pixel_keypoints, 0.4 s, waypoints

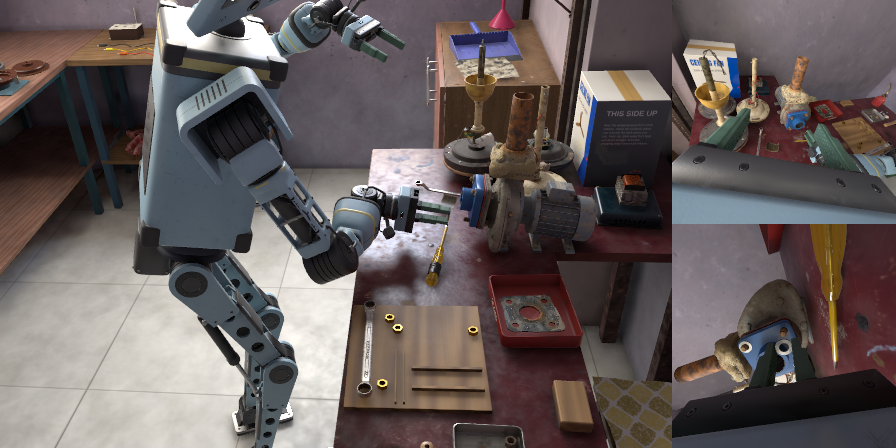R 274 -21 1700, 99 16 -7, -8 78 63, 22. L 144 -450 1747, 81 55 -22, -52 50 -69, 90. Base. Camera 1773, -6 -83 -55

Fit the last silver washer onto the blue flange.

R562476499610479501607495498 L517207500544251500564231500 B500500500
